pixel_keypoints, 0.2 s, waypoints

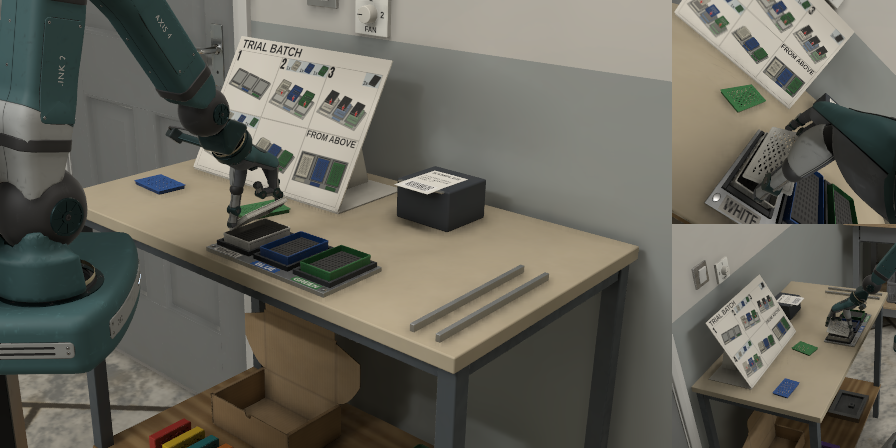R -133 -25 1534, -1 89 45, 68 -33 66, 65, tips 14 -8 124, 15 100 125, 6 43 71. Base. Camera 581, 0 -94 -35

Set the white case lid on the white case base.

R416381500404491504434471497t500504501i500496501m500500500
